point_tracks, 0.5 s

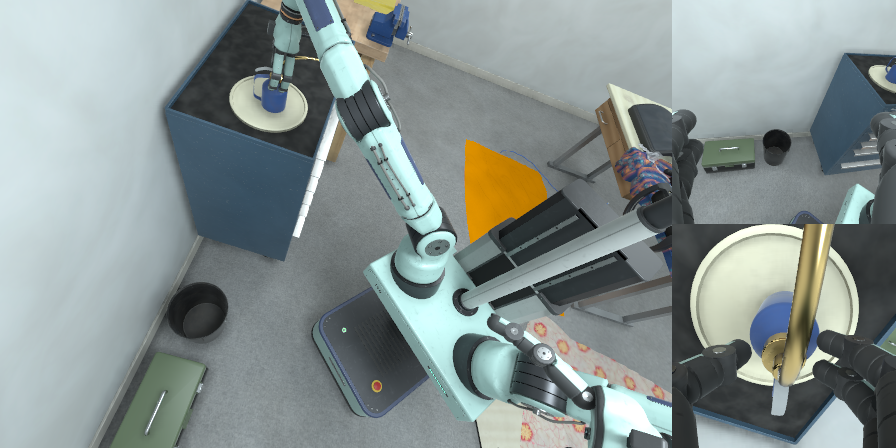R -176 -437 953, -36 46 81, 15 89 -43, 58, tips 0 -42 176, 15 39 178, -15 39 178. L 208 227 441, -88 -22 43, 39 -85 35, 152, tips 0 92 177, 15 -91 178, -15 -91 178. Camera 1732, 25 -47 -85
0: (284.7, 37.2, 0.855)
1: (274.4, 66.0, 0.970)
2: (276.3, 84.2, 0.936)
3: (0.000, -0.042, 0.176)
4: (0.015, 0.039, 0.178)
5: (-0.015, 0.039, 0.178)
10: (594.6, 433.2, 0.389)
11: (500.1, 328.3, 0.471)
12: (472.2, 459.5, 0.410)
13: (0.000, 0.092, 0.177)
14: (0.015, -0.091, 0.178)
15: (-0.015, -0.091, 0.178)

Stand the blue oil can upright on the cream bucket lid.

0: (297.0, 23.3, 0.828)
1: (284.9, 54.5, 0.942)
2: (287.3, 72.9, 0.908)
10: (594.6, 433.4, 0.389)
11: (500.1, 328.4, 0.471)
12: (472.2, 459.6, 0.410)
